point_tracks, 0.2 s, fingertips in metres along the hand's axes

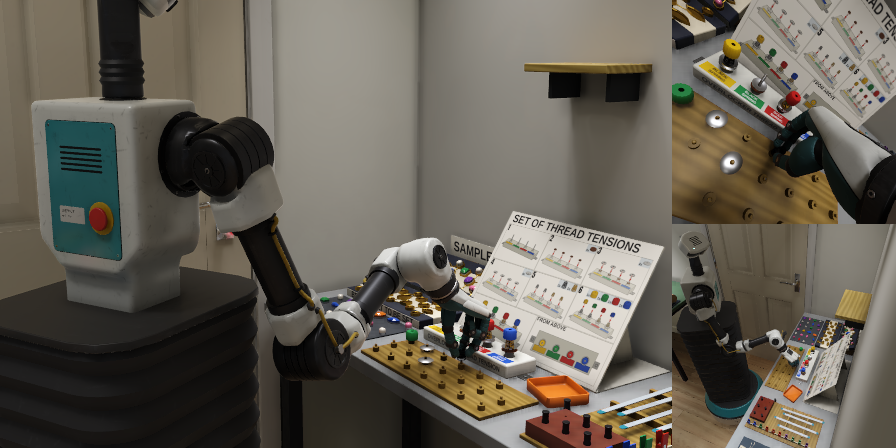R 242 242 1627, 0 98 21, 86 -11 49, 8, tips 15 32 125, 24 54 125, 6 56 126, -10 42 60, -22 40 55. Base. Camera 617, -1 -98 -20
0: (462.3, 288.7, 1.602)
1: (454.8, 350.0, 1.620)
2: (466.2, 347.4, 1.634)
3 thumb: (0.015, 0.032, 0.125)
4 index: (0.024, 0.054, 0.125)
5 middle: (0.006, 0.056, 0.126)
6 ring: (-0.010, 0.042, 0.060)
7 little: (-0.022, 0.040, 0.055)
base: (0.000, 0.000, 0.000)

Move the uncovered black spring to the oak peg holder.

0: (462.5, 290.4, 1.604)
1: (456.7, 351.2, 1.624)
2: (464.9, 349.3, 1.634)
3 thumb: (0.014, 0.038, 0.123)
4 index: (0.023, 0.052, 0.124)
5 middle: (0.006, 0.052, 0.124)
